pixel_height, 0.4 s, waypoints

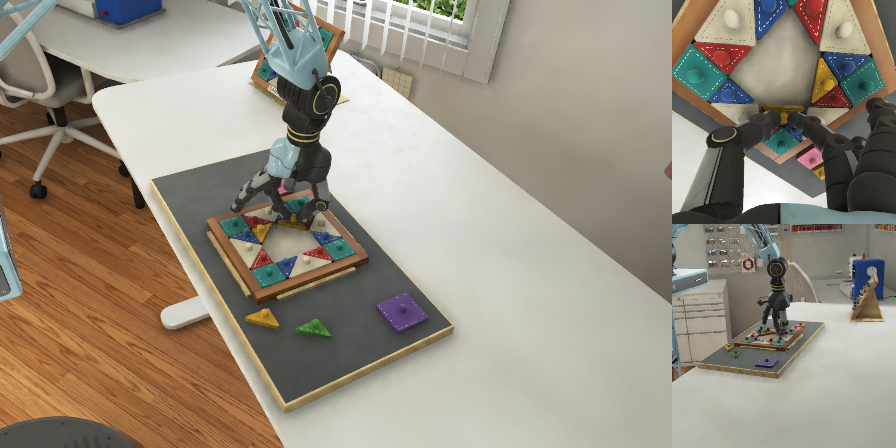R -22 756 909, -5 100 2, -97 -6 22, 8, tips 0 -16 176, 30 110 167, 0 15 178, -30 111 168. Base. Camera 822, 5 65 76, 100 -8 0

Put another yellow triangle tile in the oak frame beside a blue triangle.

R293210069500500500504t500497500i500500500m500502500r500501500 B500500500
